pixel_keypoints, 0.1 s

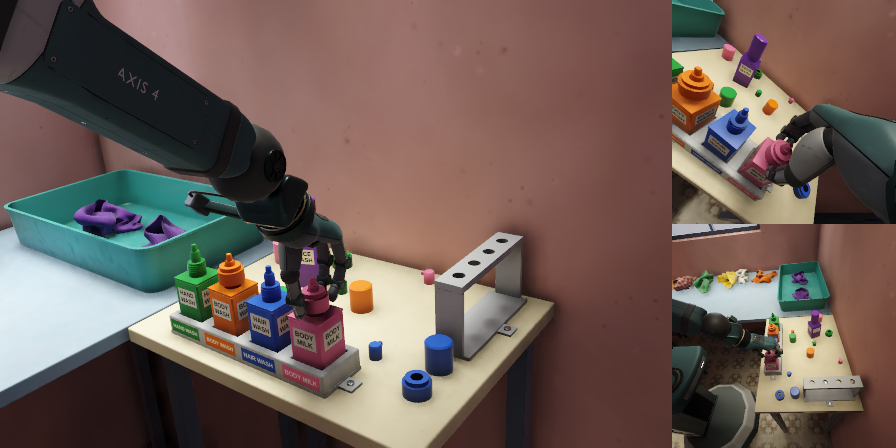R -28 91 772, 2 92 40, 59 -33 73, 39, tips 14 20 124, 24 74 125, 6 73 125. Base. Camera 1269, -7 -93 -35

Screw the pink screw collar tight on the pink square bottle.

R448474516468626493483590510t501500500i500500500m500500500 B500500500
